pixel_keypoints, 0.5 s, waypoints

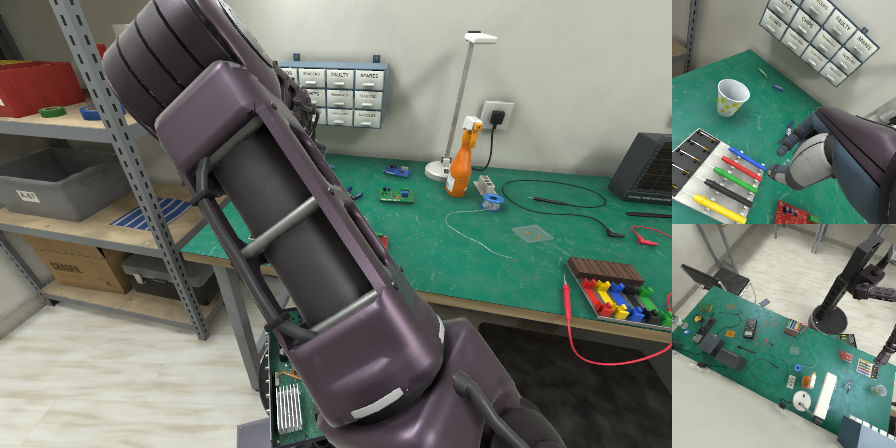R -76 -104 645, -9 77 63, 27 -59 76, 5, tips 13 27 104, 13 52 106, 6 37 63, -8 34 56, -18 33 50. Base. Head -54 36. Camera 443, 0 -82 -57

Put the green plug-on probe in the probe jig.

R457413641466485615468479606t500499500i500500499r500499500l500500501 B500500500
